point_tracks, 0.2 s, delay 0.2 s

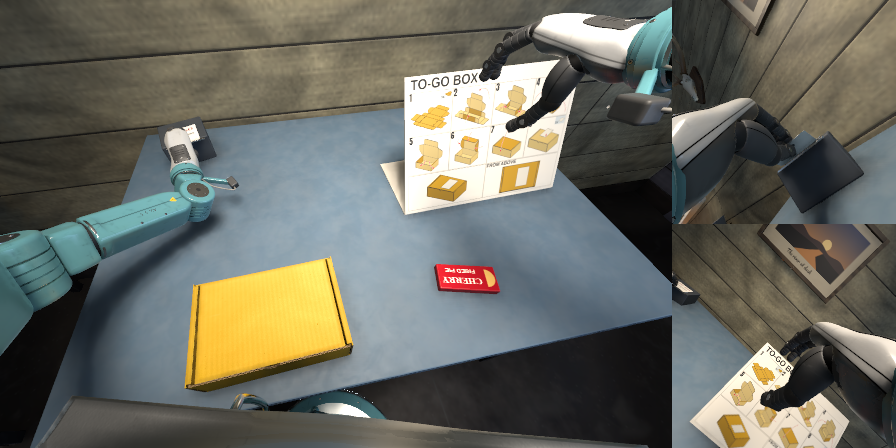R 229 -174 364, -16 20 97, -32 -94 14, 65, tips 15 7 124, 21 87 125, 4 87 126. L -388 -208 683, -41 -33 85, 24 86 45, 0, tips 15 -42 124, 21 -52 125, 4 -53 125. Base. Head 4 54. Camera 1324, 0 -59 -81
0: (601.2, 11.2, 0.248)
1: (515.0, 123.6, 0.358)
2: (489.9, 69.3, 0.370)
3: (0.015, 0.007, 0.124)
4: (0.021, 0.087, 0.125)
5: (0.004, 0.087, 0.126)
10: (180.1, 145.9, 0.581)
11: (186.0, 146.0, 0.688)
12: (182.2, 138.3, 0.679)
13: (0.015, -0.042, 0.124)
14: (0.021, -0.052, 0.125)
15: (0.004, -0.053, 0.125)
base: (0.000, 0.000, 0.000)
head: (0.070, 0.942)

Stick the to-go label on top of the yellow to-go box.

0: (600.3, 11.5, 0.248)
1: (514.4, 123.5, 0.359)
2: (489.4, 69.4, 0.370)
10: (172.0, 134.6, 0.542)
11: (179.5, 136.6, 0.649)
12: (175.3, 128.2, 0.640)
13: (0.016, -0.051, 0.121)
14: (0.020, -0.045, 0.122)
15: (0.005, -0.050, 0.123)
head: (0.072, 0.942)
